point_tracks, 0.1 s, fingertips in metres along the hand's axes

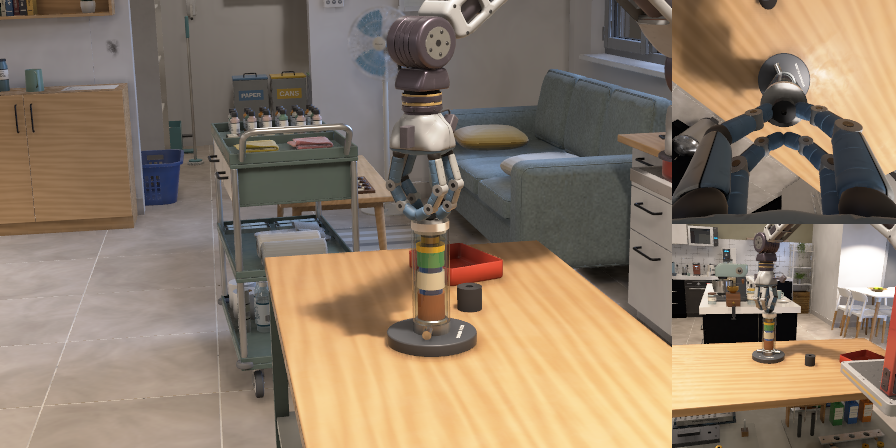R 132 -20 1628, 3 97 23, 81 11 -57, 20, tips 18 -18 146, 18 18 147, -18 5 142, -18 -6 142. Camera 572, -3 -97 -23
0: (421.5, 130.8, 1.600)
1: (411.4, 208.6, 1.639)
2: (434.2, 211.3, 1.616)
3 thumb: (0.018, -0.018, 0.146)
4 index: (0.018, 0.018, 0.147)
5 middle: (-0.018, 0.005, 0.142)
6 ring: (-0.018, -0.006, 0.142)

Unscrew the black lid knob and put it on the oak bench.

0: (428.0, 130.9, 1.596)
1: (420.6, 210.4, 1.625)
2: (437.3, 210.2, 1.623)
3 thumb: (0.018, -0.001, 0.139)
4 index: (0.016, -0.006, 0.137)
5 middle: (-0.018, -0.006, 0.136)
6 ring: (-0.018, 0.004, 0.137)
